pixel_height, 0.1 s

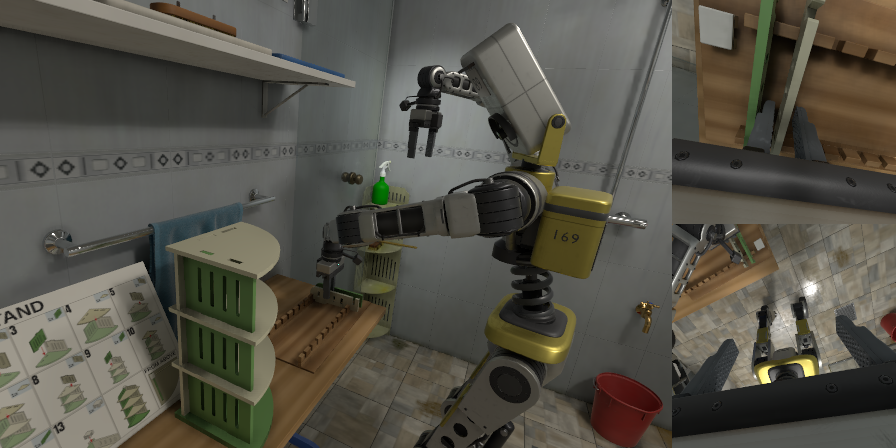R 257 81 1074, 0 100 0, 61 0 79, 110. L 22 552 1062, 0 100 0, -43 0 -91, 21. Base. Camera 602, 2 28 96, 100 -8 0

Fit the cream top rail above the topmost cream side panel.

R419152521 L328292049500500500479
